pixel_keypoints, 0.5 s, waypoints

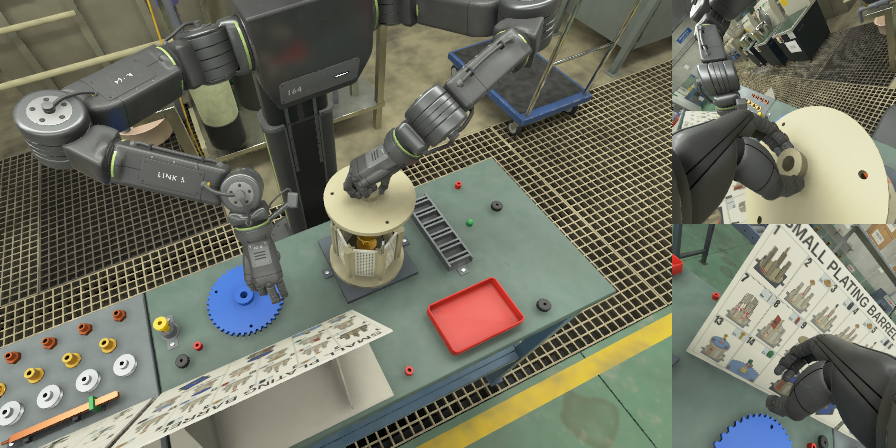R -109 116 744, 6 56 83, 24 80 -56, 24, tips 12 21 104, 20 57 105, 6 58 105, -8 34 56, -18 33 50. L 60 -62 732, 6 56 82, 100 -8 -1, 28, tips 13 -16 104, 20 -56 105, 6 -56 105, -8 -36 47, -18 -35 42. Base. Camera 824, -6 -56 -82

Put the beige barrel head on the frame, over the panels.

R429542500440576498444603502t500500500r500500500l500500500 L529404549536467543520468543t501482496i499507498m499509496r500501501l500500500 B500500500
